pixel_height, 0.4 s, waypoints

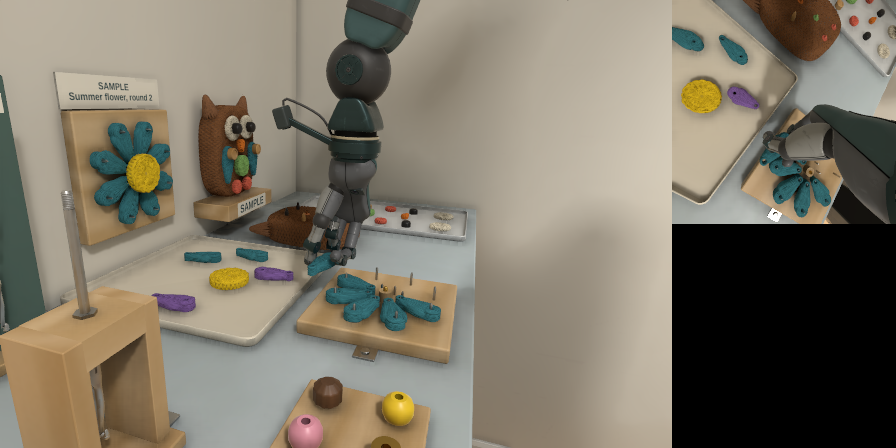R -3 202 500, -24 80 -55, 31 60 74, 0, tips 45 55 115, 21 42 63, 5 39 109. Base. Camera 259, 1 29 96, 100 -3 0

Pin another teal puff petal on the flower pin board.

R393271056500582499501t496502500i500499501m500499500 B500500500
